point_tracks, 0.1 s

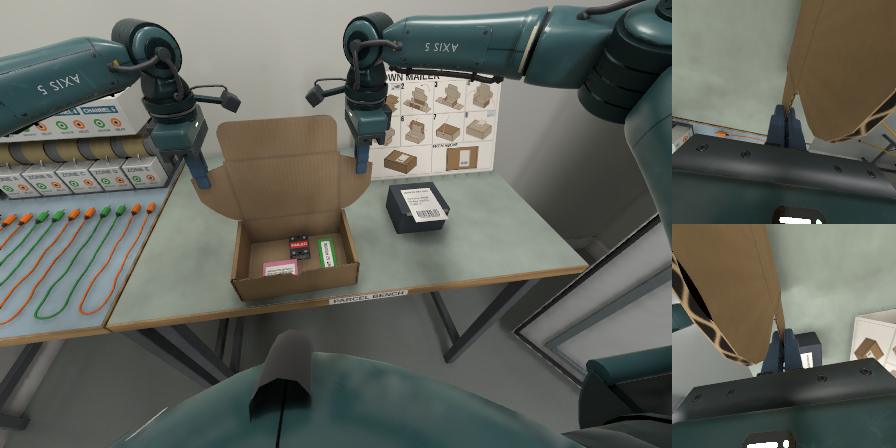R 49 -119 520, 0 69 72, -17 -71 68, 4. L -249 -82 485, -1 71 71, 17 70 -69, 3. Base. Head -8 46. Camera 1333, 0 -70 -72
0: (364.0, 103.3, 0.433)
1: (360.9, 167.7, 0.512)
2: (358.0, 161.2, 0.528)
10: (175.9, 115.9, 0.401)
11: (201.9, 183.0, 0.478)
12: (204.1, 176.1, 0.493)
base: (0.000, 0.000, 0.000)
head: (-0.148, 0.798)

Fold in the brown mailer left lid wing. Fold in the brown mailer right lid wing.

0: (364.1, 103.3, 0.433)
1: (360.6, 167.2, 0.513)
2: (358.3, 161.7, 0.526)
10: (175.8, 115.9, 0.400)
11: (202.0, 182.6, 0.478)
12: (203.9, 176.5, 0.492)
